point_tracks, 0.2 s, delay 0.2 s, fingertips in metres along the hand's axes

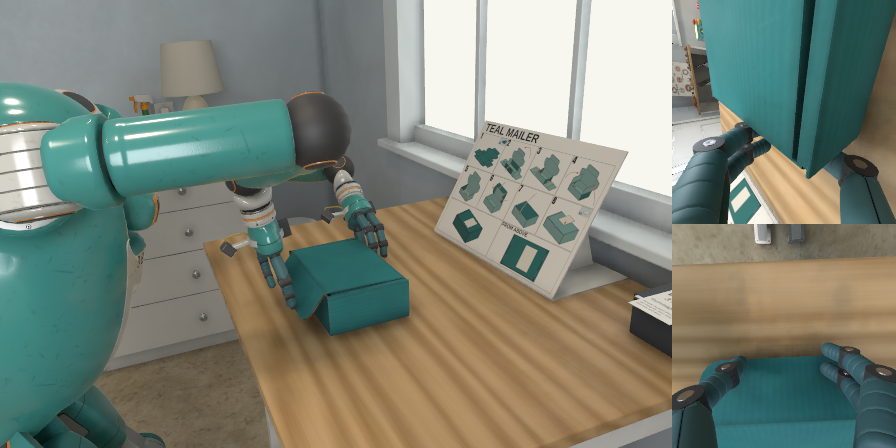R -100 123 1052, 23 88 41, -36 -31 88, 80, tips 0 -49 146, 12 48 147, -12 48 146. L 83 69 1184, 33 83 -44, -19 52 84, 28, tips 0 23 145, 12 -22 147, -12 -22 146. Base. Camera 524, -7 -94 -34
0: (263.9, 232.6, 1.003)
1: (289.7, 299.6, 1.008)
2: (275.0, 277.7, 1.096)
3 thumb: (0.000, -0.049, 0.146)
4 index: (0.012, 0.048, 0.147)
5 middle: (-0.012, 0.048, 0.146)
10: (354.9, 209.1, 1.238)
11: (371.4, 260.7, 1.204)
12: (376.9, 250.2, 1.164)
13 thumb: (0.000, 0.023, 0.145)
14 index: (0.012, -0.022, 0.147)
15 middle: (-0.012, -0.022, 0.146)
base: (0.000, 0.000, 0.000)

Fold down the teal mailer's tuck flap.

0: (257.0, 249.6, 1.009)
1: (282.6, 316.3, 1.012)
2: (268.8, 293.7, 1.101)
5 middle: (-0.012, 0.049, 0.147)
10: (355.1, 209.0, 1.237)
11: (371.6, 260.6, 1.203)
12: (377.1, 250.1, 1.164)
